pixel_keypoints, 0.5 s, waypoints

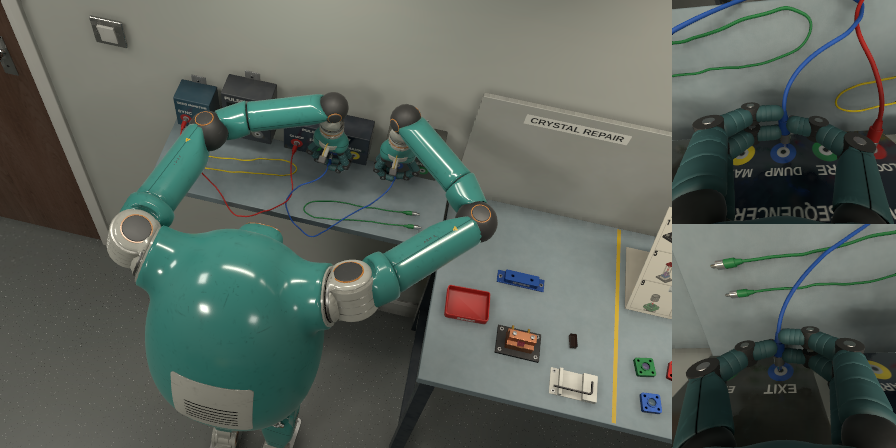R 148 -124 1918, -7 52 85, -98 -20 4, 2, tips 0 -15 130, 12 3 132, -12 5 132. L -18 -155 1932, -5 51 86, -94 -32 13, 3, tips 0 11 129, 12 -9 130, -12 -9 130. Base. Camera 1650, 6 -53 -85

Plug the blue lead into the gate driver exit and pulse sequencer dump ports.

R561386503557427503552426503t500526480i500479484m500477483 L494369500489410500495412500t500478483i500519487m500520487 B500500500
